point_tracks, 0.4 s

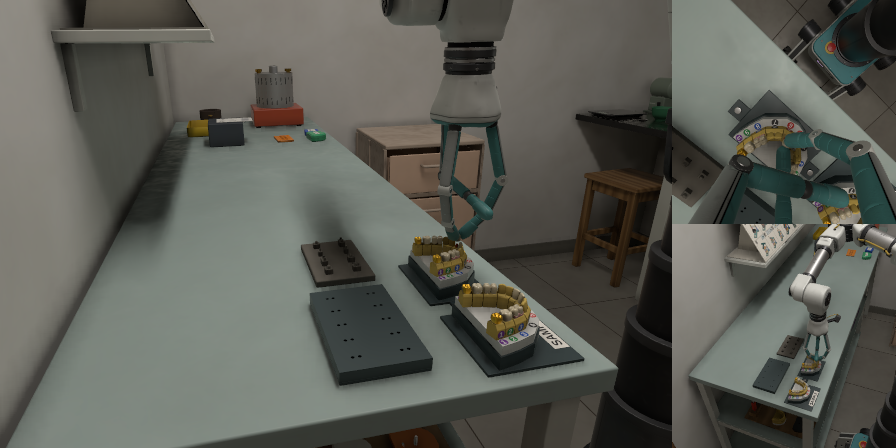R 163 8 643, 3 93 37, 44 32 -84, 33, tips 0 54 154, 7 4 200, -7 3 200. Base. Camera 311, -1 -93 -36
0: (462.3, 140.6, 0.599)
1: (443.6, 222.6, 0.666)
2: (469.3, 235.5, 0.621)
3: (0.000, 0.054, 0.154)
4: (0.007, 0.004, 0.200)
5: (-0.007, 0.003, 0.200)
base: (0.000, 0.000, 0.000)

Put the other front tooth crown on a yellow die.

0: (462.0, 146.5, 0.602)
1: (444.1, 227.9, 0.667)
2: (468.2, 240.4, 0.625)
3: (0.000, 0.053, 0.155)
4: (0.004, 0.002, 0.199)
5: (-0.004, 0.004, 0.199)
